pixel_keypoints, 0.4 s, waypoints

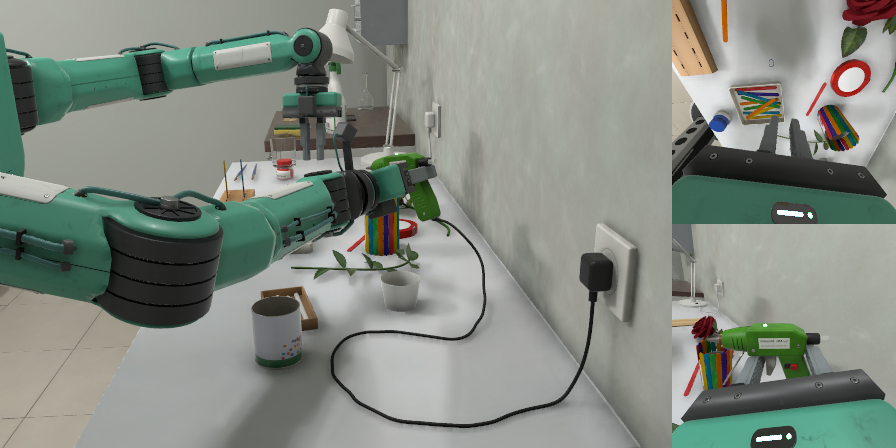R 126 -76 1068, 69 -22 69, 66 -18 -73, 55. L -45 -140 1325, 2 99 13, 97 1 -26, 17. Base. Camera 438, -4 -95 -30

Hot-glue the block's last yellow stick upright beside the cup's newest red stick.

R527448500559436500594420500 L428302582438384572421384568 B500500500
